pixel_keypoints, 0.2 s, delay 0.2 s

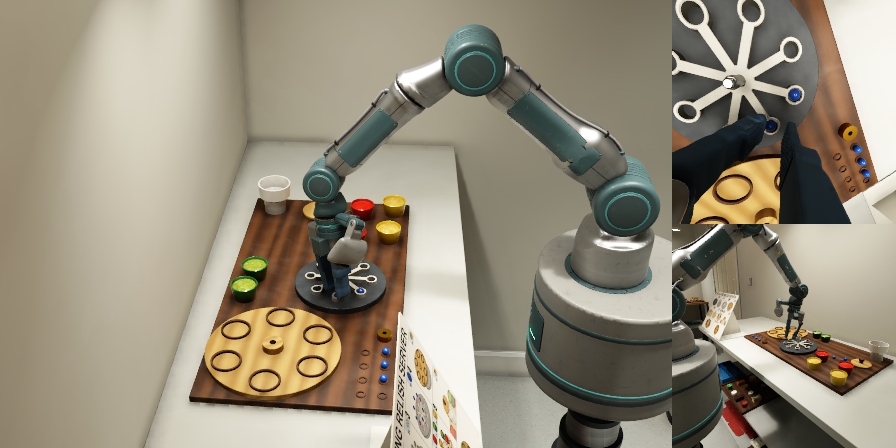R 11 139 1858, 14 91 38, 60 23 -77, 24. Base. Camera 2026, 0 -85 -53

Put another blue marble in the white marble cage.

R512536467514610468531617471 B500500500
